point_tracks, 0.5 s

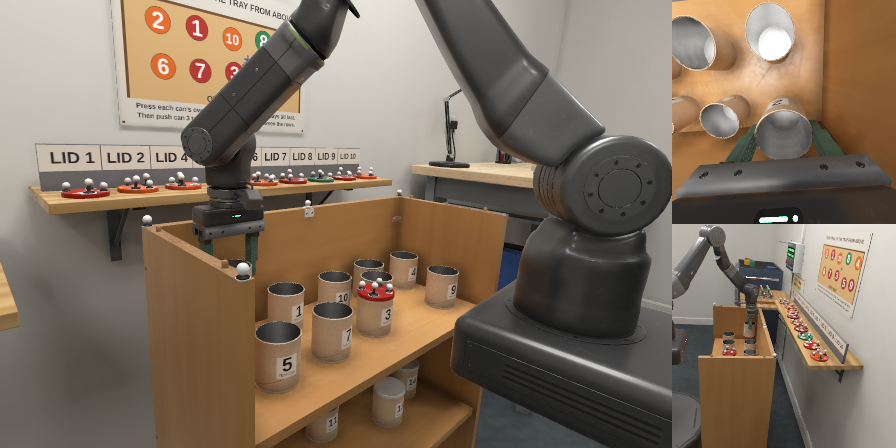R -185 86 684, -4 97 22, -72 12 -68, 70. Base. Camera 390, 4 -97 -22
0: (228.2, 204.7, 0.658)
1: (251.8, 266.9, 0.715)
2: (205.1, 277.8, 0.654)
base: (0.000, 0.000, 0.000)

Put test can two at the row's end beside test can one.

0: (229.2, 245.4, 0.674)
1: (250.3, 303.8, 0.728)
2: (208.6, 316.4, 0.672)
